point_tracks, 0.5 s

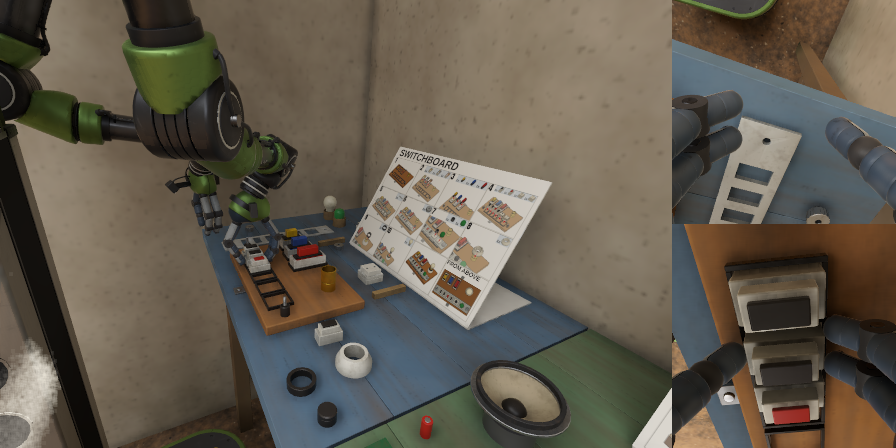R -187 75 797, 4 96 27, 89 -15 42, 44, tips 0 -30 144, 12 31 146, -12 31 146. L -332 2 888, -3 93 37, -66 -30 69, 48, tips 0 33 145, 12 -32 147, -12 -32 146. Base. Camera 1226, 3 -93 -36
0: (248.3, 204.6, 0.765)
1: (239.9, 258.1, 0.784)
2: (267.4, 252.7, 0.811)
3: (0.000, -0.030, 0.144)
4: (0.012, 0.031, 0.146)
5: (-0.012, 0.031, 0.146)
10: (200.6, 177.9, 0.844)
11: (200.5, 219.8, 0.911)
12: (211.1, 227.6, 0.864)
13: (0.000, 0.033, 0.145)
14: (0.012, -0.032, 0.147)
15: (-0.012, -0.032, 0.146)
base: (0.000, 0.000, 0.000)

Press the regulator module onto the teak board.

0: (247.7, 198.3, 0.760)
1: (237.5, 252.6, 0.777)
2: (268.5, 246.8, 0.807)
3: (0.000, -0.035, 0.145)
4: (0.012, 0.034, 0.146)
5: (-0.012, 0.033, 0.146)
10: (200.7, 178.0, 0.844)
11: (200.5, 219.8, 0.911)
12: (211.2, 227.7, 0.864)
13: (0.000, 0.034, 0.146)
15: (-0.012, -0.032, 0.147)
